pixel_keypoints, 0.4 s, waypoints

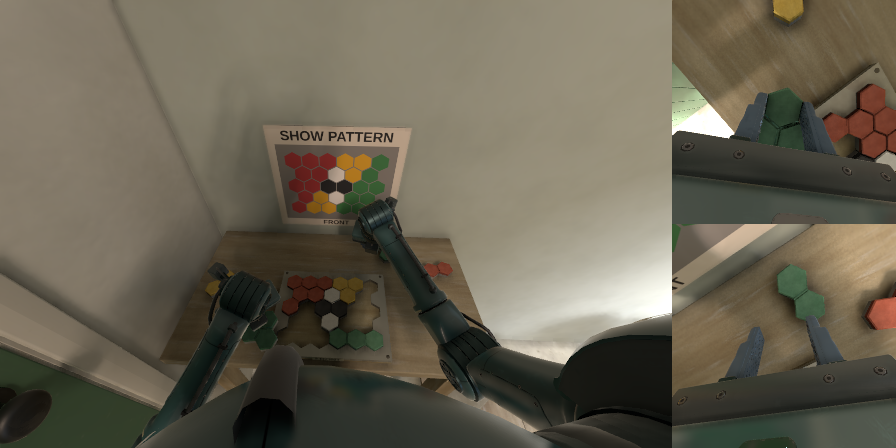R 114 66 710, 14 39 91, 94 23 -24, 50. L -194 202 560, -26 44 86, 78 -43 45, 39. Base. Head -11 44. Camera 606, 0 -72 -69

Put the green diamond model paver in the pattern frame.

R547494566536513557559523552 L432621492449622491427632517 B500500500
